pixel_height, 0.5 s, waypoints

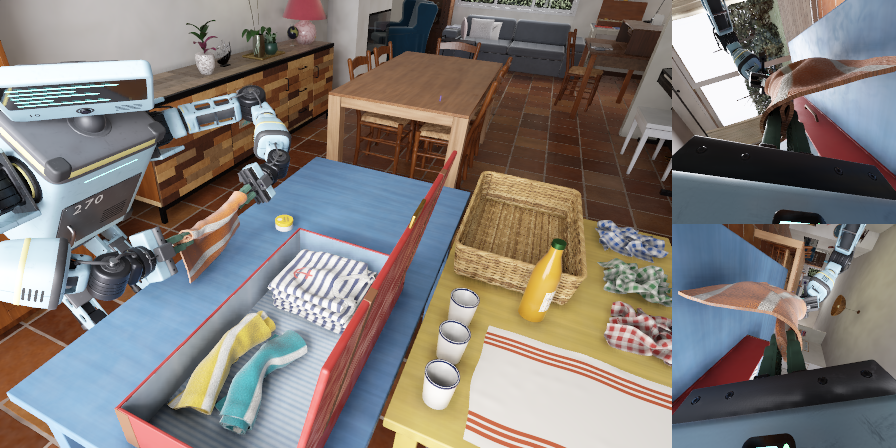R -333 582 817, 42 17 89, -35 -87 34, 9. L -246 581 997, -43 17 -88, 49 87 -7, 10. Base. Camera 740, 2 54 84, 100 -4 0

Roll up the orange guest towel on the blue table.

R181238155508510510496 L233202156502490512496 B500500500
